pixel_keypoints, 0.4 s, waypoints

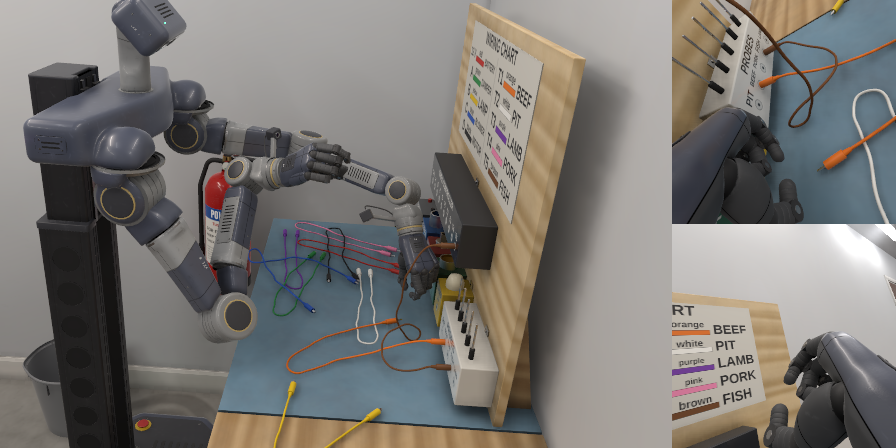R 29 -112 1228, 98 21 6, 14 -38 -92, 12, tips 18 28 107, 18 66 108, 6 43 75, -10 40 66, -22 39 60. L 166 162 1418, -7 91 41, -35 -41 84, 10, tips 17 -29 106, 18 -64 108, 7 -43 74, -10 -40 66, -22 -40 59. Base. Camera 786, 7 -91 -41

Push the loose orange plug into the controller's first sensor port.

R454394500512418498515409502t500500500i500500500m500500501r500500500l500500500 L568552498558616499566628496i500500500m500500500r500499499l500500499 B500500500
